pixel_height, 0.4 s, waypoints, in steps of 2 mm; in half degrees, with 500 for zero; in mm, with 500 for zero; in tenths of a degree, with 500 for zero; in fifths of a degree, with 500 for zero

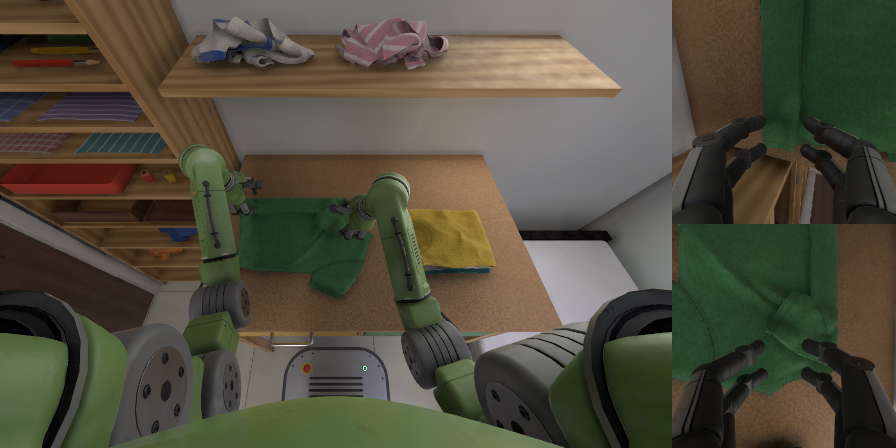R 38 611 397, -27 90 33, -1 -35 94, 40, tips 19 -28 147, 18 28 147, -18 28 147, -18 -28 147. L -279 612 481, 5 94 35, 0 35 -94, 40, tips 18 28 147, 18 -28 147, -18 -28 147, -18 28 147. Base. Head 0 57. Camera 1502, 0 84 54, 100 0 0

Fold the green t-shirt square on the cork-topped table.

R347221446500500500501t500500500i500500500m500500500r500500500 L247199445500500500501t500500500i500500500m500500500r500500500 B447507500
